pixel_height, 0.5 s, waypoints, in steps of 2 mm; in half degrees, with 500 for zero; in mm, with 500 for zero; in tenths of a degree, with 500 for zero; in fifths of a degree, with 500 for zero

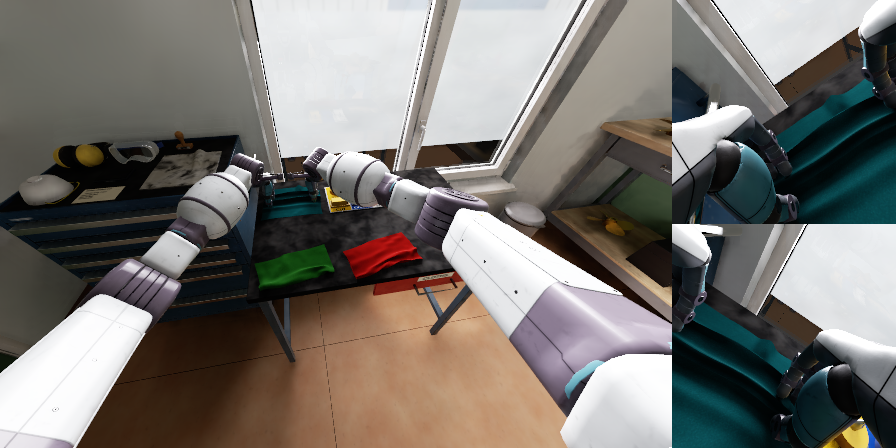R -99 607 779, 0 100 1, -17 -1 99, 24, tips 22 42 152, 30 85 154, 6 87 154. L -282 607 749, 0 100 0, 16 0 -99, 29, tips 21 -36 153, 30 -82 154, 6 -89 154. Base. Head -10 45. Camera 1427, 0 71 71, 100 0 0

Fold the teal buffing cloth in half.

R313196408500500500524t500480501i500512501m500510500 L269200409499500500519t500516501i500486501m500492501 B500500500 E501500
